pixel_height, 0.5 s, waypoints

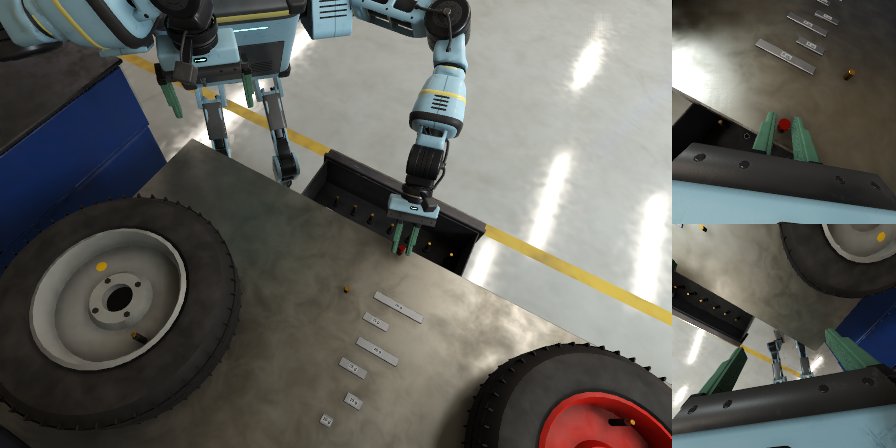R -177 480 490, 0 100 0, -96 0 -28, 110. L 212 791 370, -14 71 -69, -98 0 21, 23. Camera 974, 6 88 48, 100 -7 0

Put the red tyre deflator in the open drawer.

R213103493 L403242202500500500488
